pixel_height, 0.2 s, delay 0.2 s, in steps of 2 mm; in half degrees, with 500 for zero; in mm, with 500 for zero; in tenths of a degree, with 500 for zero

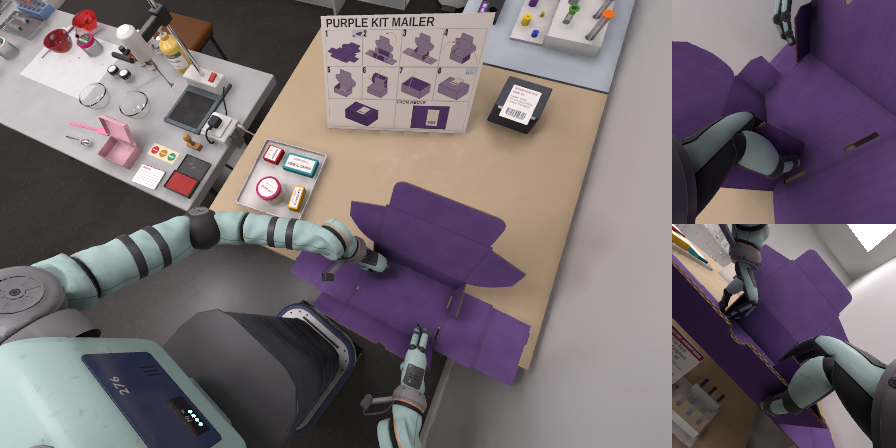R 84 769 -37, 18 88 45, 33 -48 81, 49, tips 13 9 105, 18 71 106, 3 69 105. L 1 809 144, 0 100 0, -97 0 24, 0, tips 16 -30 104, 19 -41 105, 3 -40 105. Base. Camera 1623, -12 94 32, 99 13 0

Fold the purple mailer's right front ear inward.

R413343425500500500494t500499500i499503499m500481500 L374268400500500500501t498490497i498507497m500501499
